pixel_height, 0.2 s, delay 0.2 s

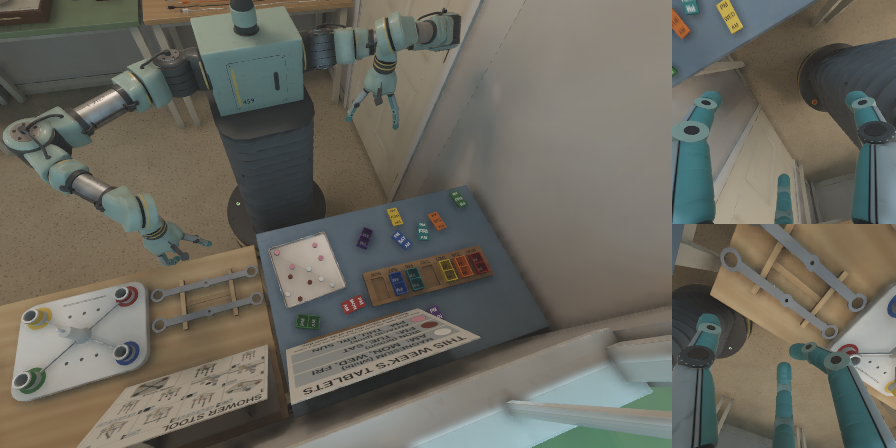R -395 860 343, 0 100 0, -93 0 -38, 62, tips 0 -85 146, 13 8 147, -14 8 147. L 166 664 746, 0 100 0, -93 0 -37, 142, tips 0 82 147, 71 -41 147, -71 -41 147. Base. Camera 959, 7 88 47, 100 -7 0

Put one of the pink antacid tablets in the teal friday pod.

R178252099500500500499t500501500i500500500m500500500 L373111295 B548548363
